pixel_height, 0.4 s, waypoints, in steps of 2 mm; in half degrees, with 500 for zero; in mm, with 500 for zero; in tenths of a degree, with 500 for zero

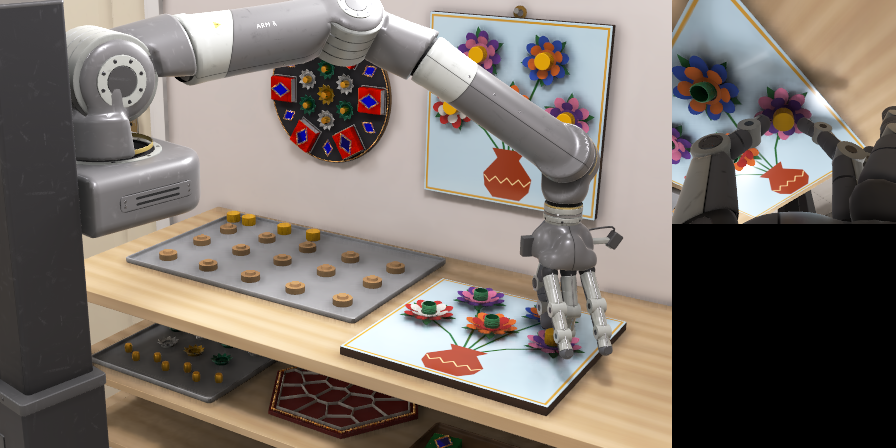R 358 666 1461, 1 100 -3, 16 -3 -99, 36, tips 0 -31 176, 30 124 157, 0 29 178, -30 122 159. Base. Camera 1527, 0 32 95, 100 -1 0

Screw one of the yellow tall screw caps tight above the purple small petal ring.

R554323431500404500501t500500500i500501500m500500500r500504496 B500500500
